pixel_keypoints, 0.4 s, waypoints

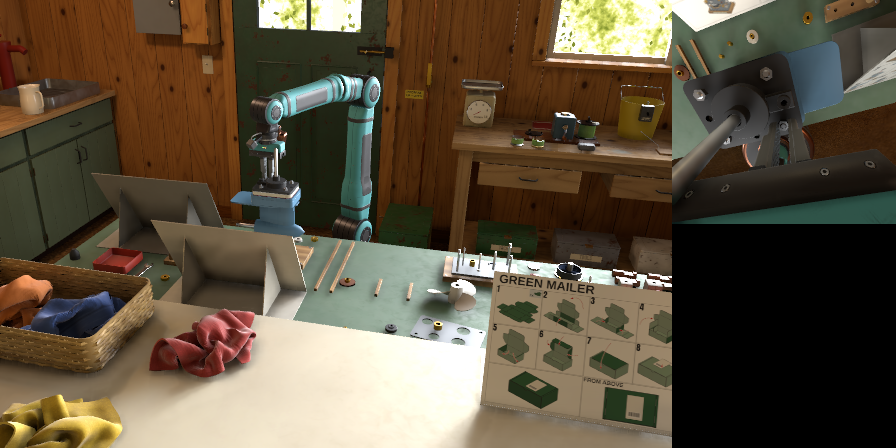R -229 -161 1999, -2 91 41, -96 -13 25, 13. Base. Camera 967, 2 -91 -41

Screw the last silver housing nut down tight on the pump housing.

R430376500438426505424428496 B500500500
